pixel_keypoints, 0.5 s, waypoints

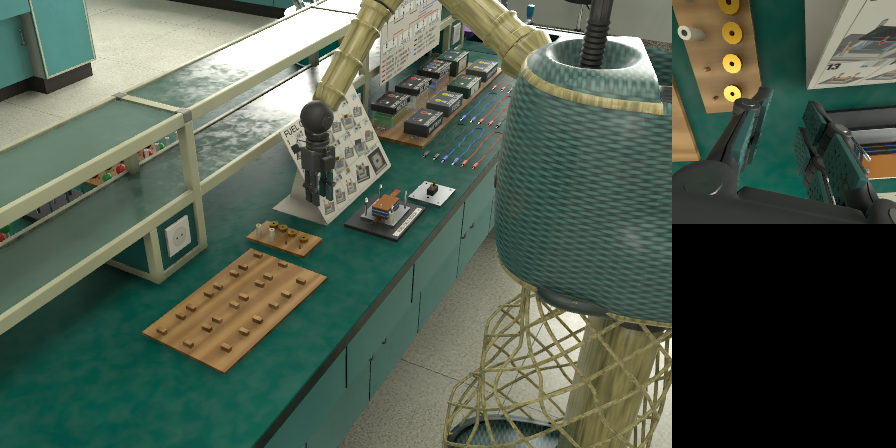R -46 -81 1963, 2 84 54, 78 -35 52, 34. Base. Camera 1934, 0 -85 -53

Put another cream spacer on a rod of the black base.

R441420481436480485451476478 B500500500
